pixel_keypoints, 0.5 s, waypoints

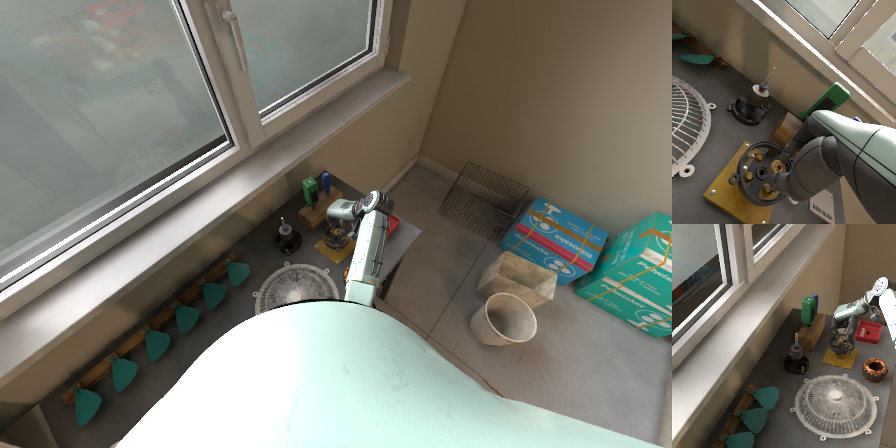R 11 20 994, -1 55 83, -76 -55 35, 8, tips 20 38 149, 21 75 150, 8 54 76, -13 52 67. Base. Head -8 56. Camera 935, 0 -56 -83

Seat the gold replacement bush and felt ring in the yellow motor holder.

R501482505502513507499510503t501508498i501493498m500500500r500500500 B500500500 E499500
